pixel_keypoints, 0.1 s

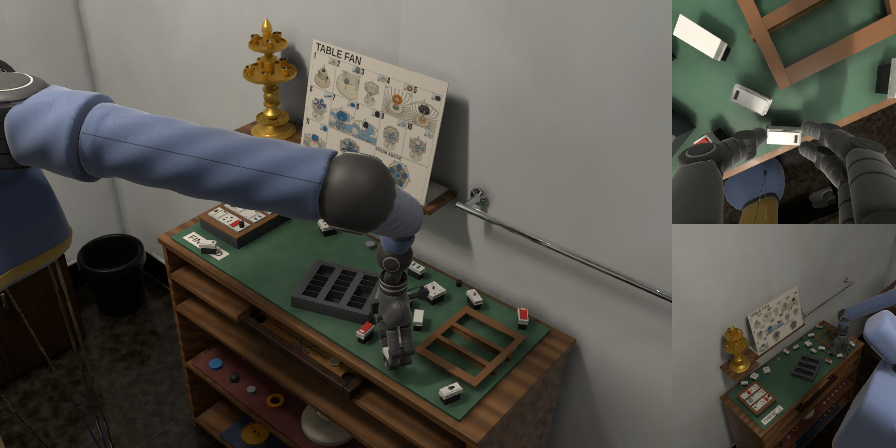R 124 285 1688, 1 84 54, 30 51 -80, 42, tips 0 -33 176, 15 32 178, -15 31 178. Base. Camera 1238, -1 -83 -56

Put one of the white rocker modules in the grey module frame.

R555625500549676496557696504t500509498i500493499m500494499 B500500500
